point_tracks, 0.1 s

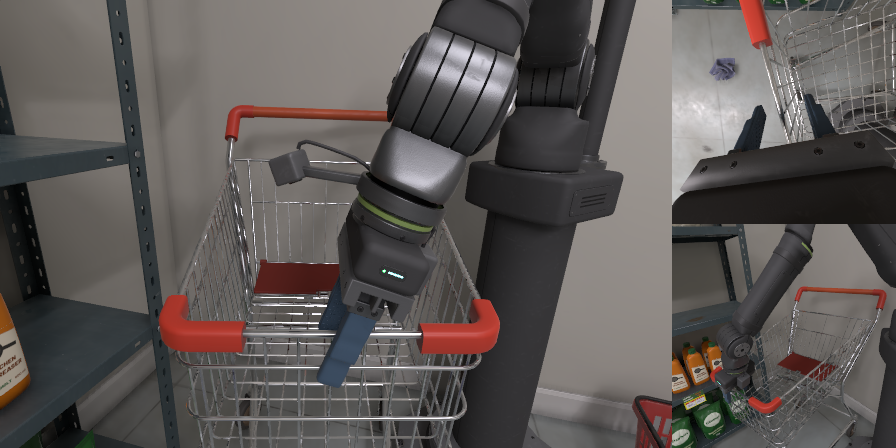R -3 106 330, -37 87 32, -3 -35 94, 56. Camera 955, 3 -95 -31
0: (387.0, 224.4, 0.292)
1: (332.5, 373.7, 0.294)
2: (330.9, 317.3, 0.365)

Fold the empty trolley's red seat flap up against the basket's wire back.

0: (389.9, 214.1, 0.290)
1: (336.9, 366.7, 0.289)
2: (333.6, 312.4, 0.361)
